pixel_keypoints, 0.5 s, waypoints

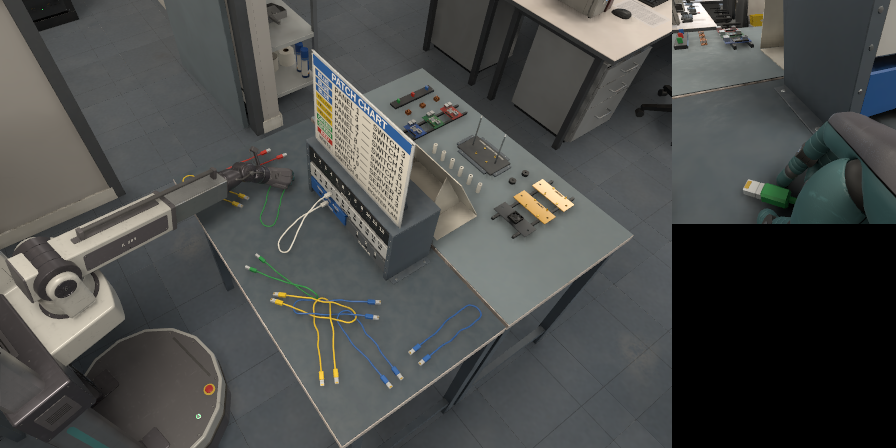R -192 -187 1862, 7 -2 100, 99 10 -7, 9, tips 17 28 122, 15 67 123, 6 36 87, -8 31 79, -19 32 71. Base. Camera 1400, 0 -59 -80

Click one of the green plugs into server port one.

R444423501448427501452428501t503534484i506466488m500498496r500499495l502499496
